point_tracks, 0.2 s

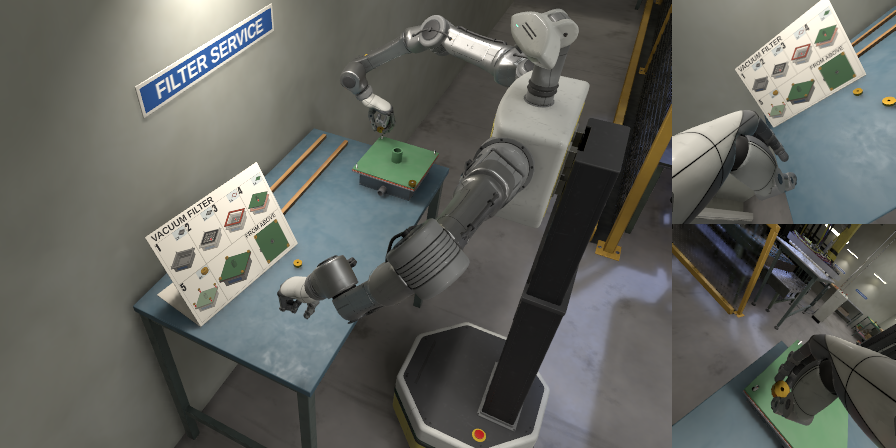R 167 -358 2021, 0 74 67, 98 15 -16, 19, tips 16 32 134, 26 67 136, 7 67 135, -11 46 60. L -89 217 1351, 0 73 68, 88 32 -35, 9, tips 16 -33 134, 16 -69 135, 7 -47 80, -11 -44 71. Base. Camera 1250, 0 -74 -68
0: (381.5, 98.4, 1.941)
1: (374.4, 126.6, 2.024)
2: (384.8, 127.9, 2.018)
3: (0.016, 0.032, 0.134)
4: (0.026, 0.067, 0.136)
5: (0.007, 0.067, 0.135)
6: (-0.011, 0.046, 0.060)
10: (297.0, 277.9, 1.270)
11: (304.4, 312.0, 1.346)
12: (294.3, 307.7, 1.357)
13: (0.016, -0.033, 0.134)
14: (0.016, -0.069, 0.135)
15: (0.007, -0.047, 0.080)
16: (-0.011, -0.044, 0.071)
base: (0.000, 0.000, 0.000)

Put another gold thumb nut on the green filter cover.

0: (381.5, 101.0, 1.952)
1: (376.4, 129.0, 2.035)
2: (382.8, 129.5, 2.032)
3: (0.015, 0.052, 0.128)
4: (0.024, 0.056, 0.132)
5: (0.006, 0.058, 0.132)
6: (-0.011, 0.045, 0.061)
10: (296.9, 278.2, 1.270)
11: (304.4, 312.2, 1.346)
12: (294.3, 307.8, 1.357)
13: (0.015, -0.033, 0.134)
15: (0.007, -0.048, 0.080)
